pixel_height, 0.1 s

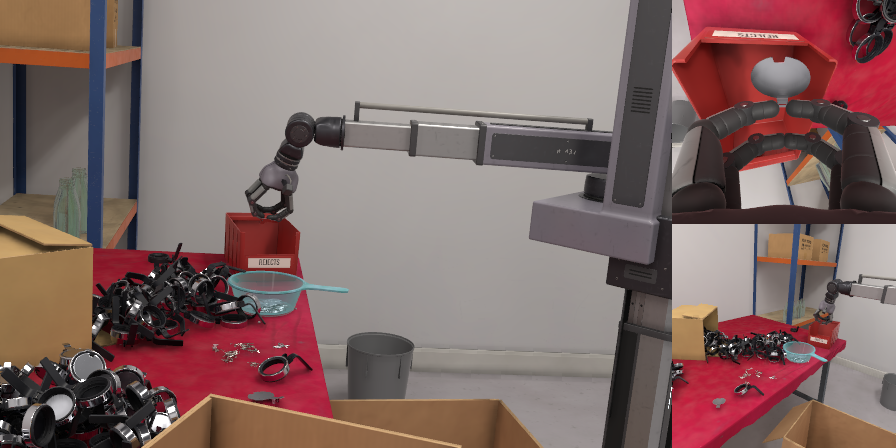R -151 453 2191, -34 92 20, -89 -24 -38, 5, tips 18 -11 131, 18 10 131, -18 6 129, -18 -6 129. Camera 606, 1 20 98, 100 -7 0

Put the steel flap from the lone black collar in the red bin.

R260212155514506489495t500505497i500493496m500496498r500504498
